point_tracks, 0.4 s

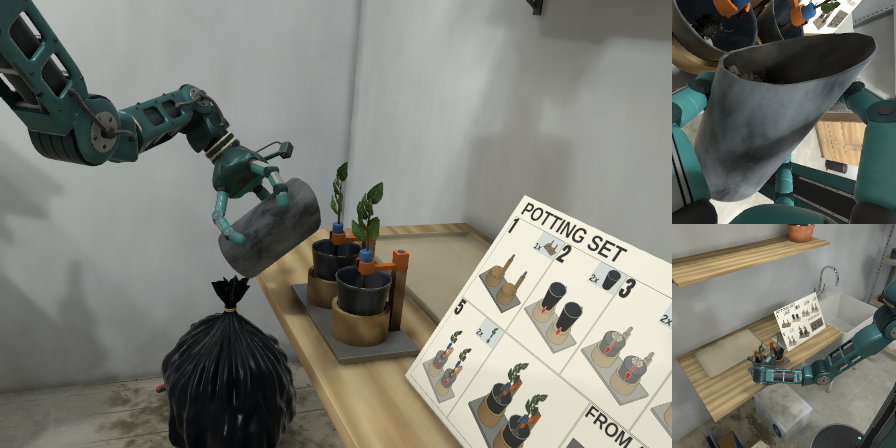R -108 -1 1019, 48 75 -45, -44 -24 -86, 103, tips 0 -74 150, 46 27 153, -44 26 153. Base. Camera 1367, 7 -94 -32
0: (237.3, 169.1, 1.073)
1: (287.0, 231.3, 1.072)
2: (246.2, 212.9, 0.966)
3: (0.000, -0.074, 0.150)
4: (0.046, 0.027, 0.153)
5: (-0.044, 0.026, 0.153)
base: (0.000, 0.000, 0.000)

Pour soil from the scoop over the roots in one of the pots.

0: (237.0, 167.9, 1.072)
1: (284.3, 229.3, 1.065)
2: (248.6, 213.2, 0.972)
3: (0.000, -0.046, 0.151)
4: (0.033, 0.019, 0.151)
5: (-0.033, 0.019, 0.151)
